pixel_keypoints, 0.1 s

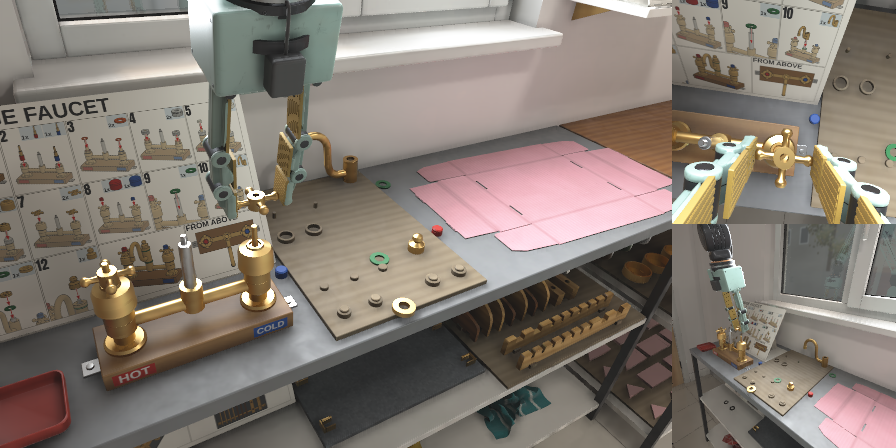R -96 -42 606, -15 68 72, 88 -25 41, 58. Camera 1303, 5 -83 -56

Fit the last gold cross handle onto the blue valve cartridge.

R423338514391468514444450510
